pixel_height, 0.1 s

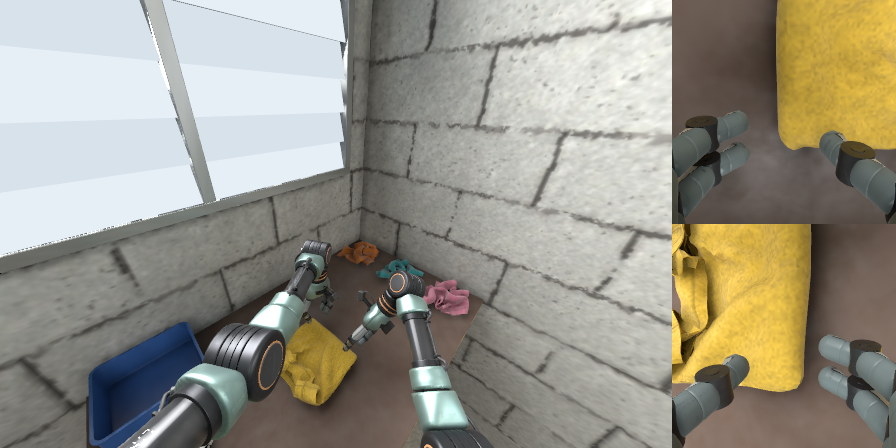R 51 602 408, -55 83 -8, 58 44 69, 45, tips 0 -32 146, 12 31 147, -12 31 147. L -63 603 508, -4 100 -4, -71 -5 -70, 46, tips 0 32 145, 12 -31 146, -12 -31 147. Base. Head 0 28. Camera 669, 0 47 88, 100 0 0

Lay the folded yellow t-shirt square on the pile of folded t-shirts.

R352343064500500500505t500496500i500504500m500504500 L315314062500500500501t500500500i500500500m500500500 B500500500 E500501
